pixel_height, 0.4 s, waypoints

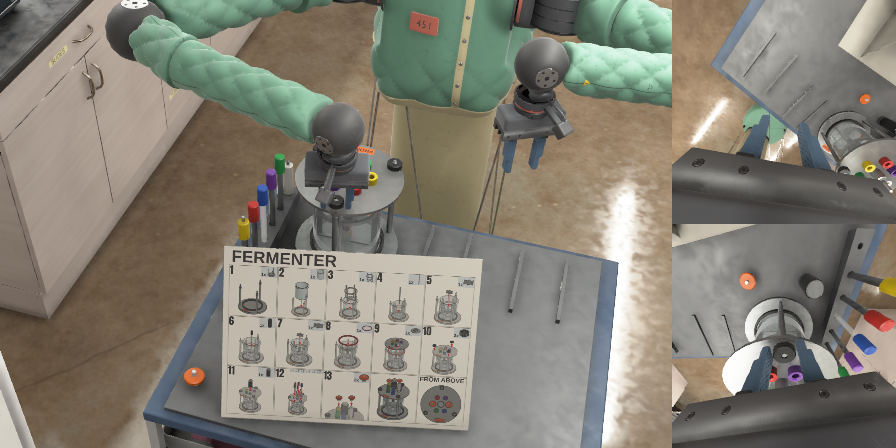R 26 1091 1232, 0 97 24, -100 0 3, 34. L 357 1016 1259, 0 100 0, -98 0 -22, 40. Base. Camera 1304, 2 68 73, 100 -2 0

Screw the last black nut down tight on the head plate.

R335199213489500500505 L520162289 B500500500
